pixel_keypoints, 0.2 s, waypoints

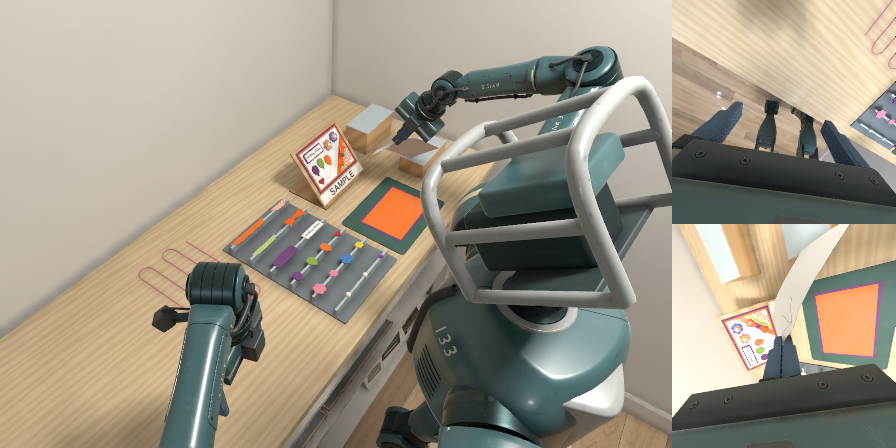R 160 -218 1254, -43 40 81, 69 73 1, 0. L -147 223 745, -2 70 71, 29 -68 68, 110. Base. Camera 920, 2 -70 -71

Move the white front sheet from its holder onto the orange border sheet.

R580356480551391481556400481 L392653500 B500500500
